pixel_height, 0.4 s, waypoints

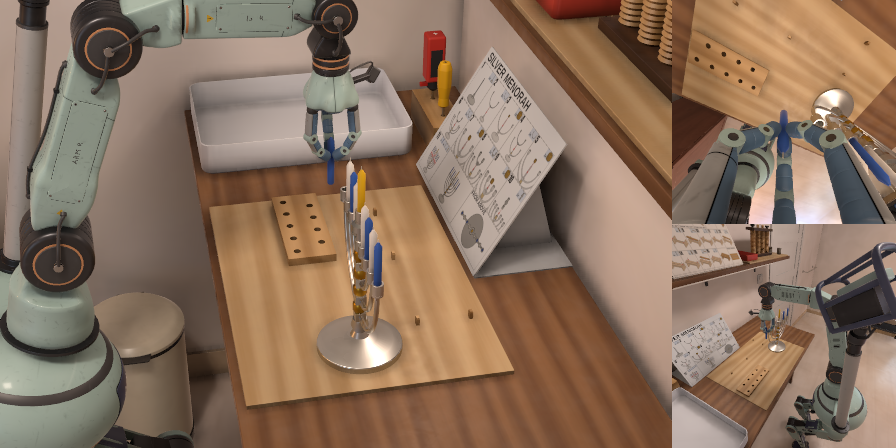R -11 919 1649, -1 100 0, 16 0 -99, 6, tips 0 -12 146, 10 6 146, -9 6 146. Base. Camera 1201, 0 54 84, 100 0 0

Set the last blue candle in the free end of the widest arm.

R344145316499500500494t500510495i487493492m513492492
